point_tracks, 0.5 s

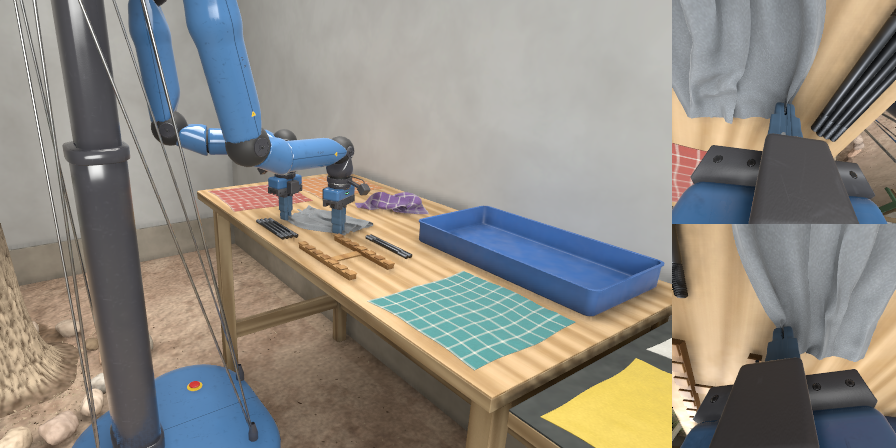R 7 13 1395, -2 95 32, 52 -26 81, 2. L -153 -27 1503, -2 94 33, -70 22 -68, 2. Base. Camera 478, 1 -95 -32
0: (338.3, 186.6, 1.356)
1: (335.4, 228.7, 1.386)
2: (339.4, 226.6, 1.404)
10: (284.1, 175.9, 1.464)
11: (282.1, 215.0, 1.496)
12: (287.6, 213.5, 1.511)
base: (0.000, 0.000, 0.000)

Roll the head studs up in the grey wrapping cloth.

0: (338.1, 184.0, 1.356)
1: (335.3, 226.4, 1.385)
2: (340.0, 223.9, 1.405)
10: (284.7, 173.4, 1.466)
11: (283.1, 212.4, 1.500)
12: (288.2, 211.0, 1.513)
